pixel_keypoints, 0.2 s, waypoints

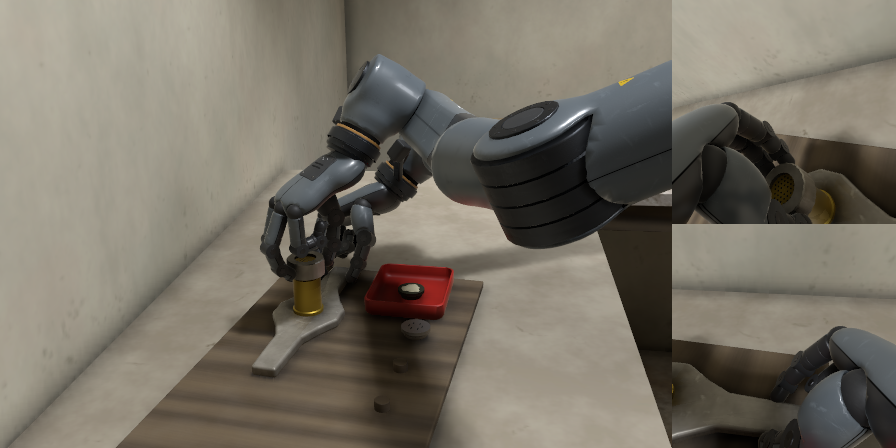R 2 65 1010, -15 97 -18, -87 -5 48, 14, tips 17 24 124, 25 64 124, 6 45 63, -14 43 56. L -36 44 883, 4 94 34, 87 -20 46, 40, tips 17 -18 123, 26 -76 125, 6 -75 125, -13 -41 66. Base. Camera 1230, -4 -94 -34

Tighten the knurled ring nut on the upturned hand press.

R513446500507571504495569497t503526492i498474488m500500500r500500500 L464412500488553486452556514t501486498i499508499m500507498r500500497 B500500500
